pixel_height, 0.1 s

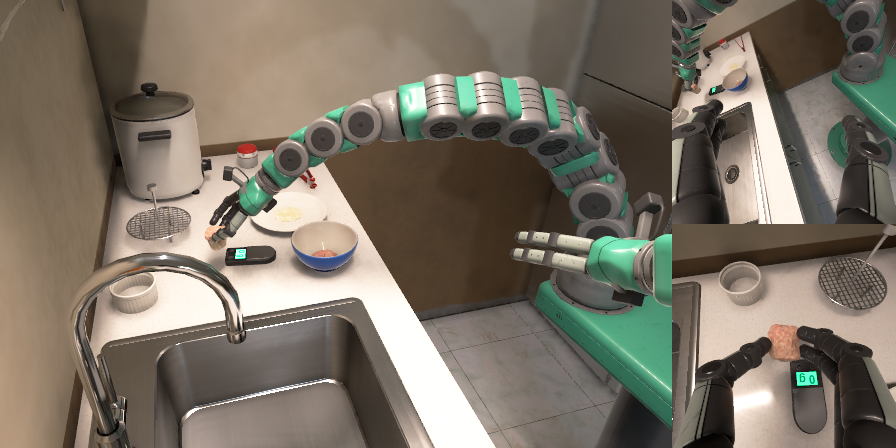R -245 606 938, -71 70 -3, -10 -5 99, 28, tips 0 -22 145, 12 22 146, -12 23 146. L 316 413 561, -14 56 82, 94 32 -5, 126, tips 0 75 145, 12 -74 147, -12 -74 147. Camera 718, 0 53 85, 100 -1 0

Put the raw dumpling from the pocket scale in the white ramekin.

R194237110501498505485t500502500i500498500m500497499 L572262305500500500500
